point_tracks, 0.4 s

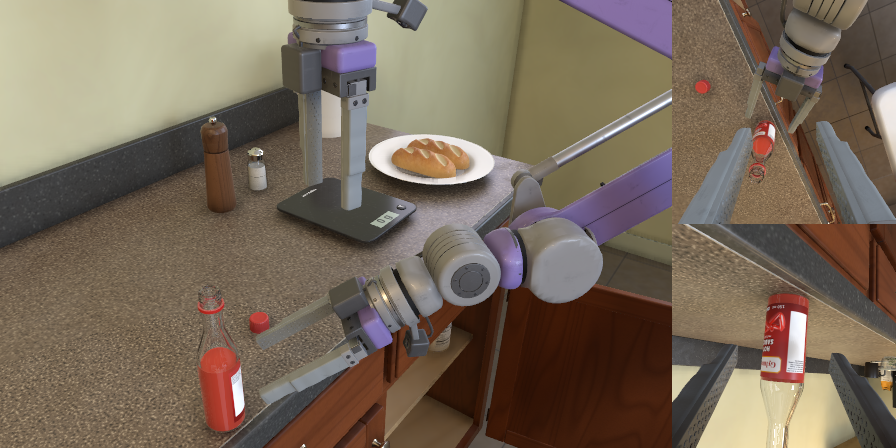R -74 157 677, -87 48 11, 15 49 -86, 76. L -5 -39 582, 0 87 49, 58 40 -71, 53. Camera 1455, 0 -87 -49
0: (363.0, 313.6, 0.664)
1: (266.8, 335.2, 0.719)
2: (272.0, 394.4, 0.636)
10: (329.5, 57.1, 0.523)
11: (353.1, 196.5, 0.556)
12: (309.4, 169.8, 0.608)

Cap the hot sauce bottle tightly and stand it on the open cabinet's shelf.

0: (312.4, 330.2, 0.661)
1: (219.7, 352.6, 0.713)
2: (219.0, 409.3, 0.637)
10: (329.0, 57.4, 0.523)
11: (352.7, 196.6, 0.556)
12: (309.1, 169.9, 0.608)
